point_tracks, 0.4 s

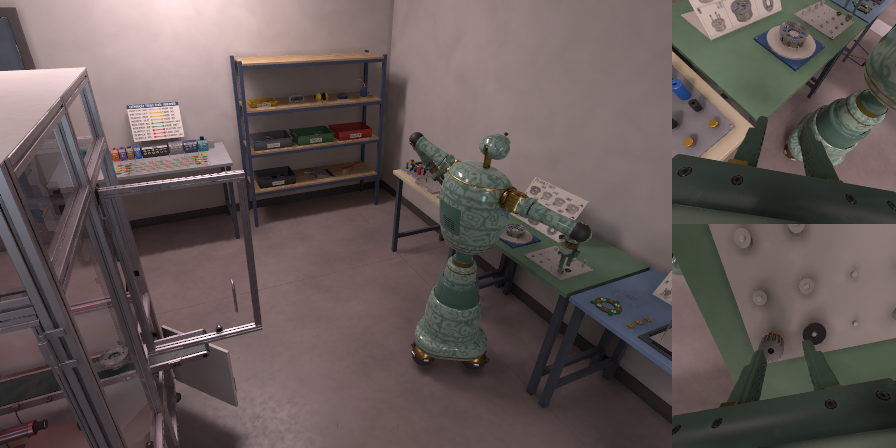R 1262 227 2225, -1 87 49, 93 -18 33, 44. L 759 -262 2759, 61 79 -8, -59 39 -71, 40. Base. Camera 2198, 0 -87 -49
0: (570.0, 245.7, 2.166)
1: (559.3, 265.3, 2.214)
2: (567.9, 262.8, 2.235)
10: (434.8, 171.1, 2.768)
11: (444.2, 186.1, 2.738)
12: (447.6, 183.3, 2.780)
base: (0.000, 0.000, 0.000)

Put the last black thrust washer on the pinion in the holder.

0: (574.8, 246.3, 2.190)
1: (564.2, 265.7, 2.238)
2: (572.7, 263.2, 2.260)
10: (435.0, 171.1, 2.769)
11: (444.3, 186.1, 2.739)
12: (447.8, 183.3, 2.781)
